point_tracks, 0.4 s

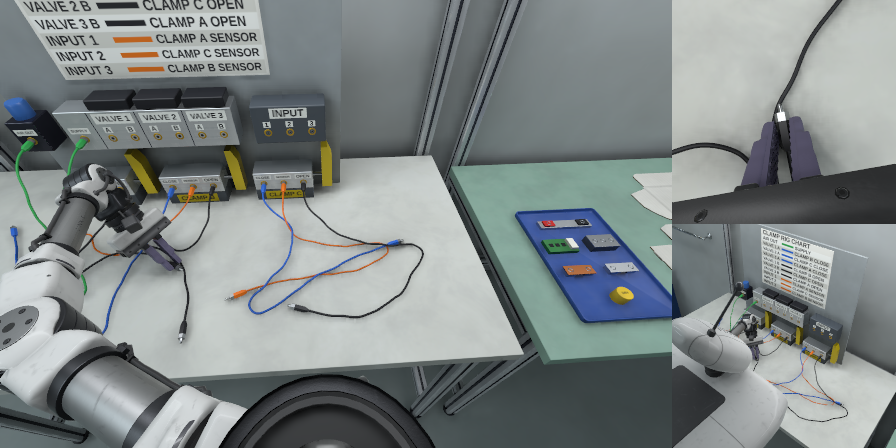R -383 89 705, 45 75 49, -47 66 -58, 13. Base. Head -4 48. Camera 604, 0 -67 -74
0: (130.6, 222.7, 0.646)
1: (176.1, 256.2, 0.715)
2: (165.1, 266.5, 0.696)
base: (0.000, 0.000, 0.000)
head: (-0.070, 0.838)

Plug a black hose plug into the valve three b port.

0: (117.2, 197.3, 0.591)
1: (169.6, 232.1, 0.668)
2: (164.7, 239.0, 0.654)
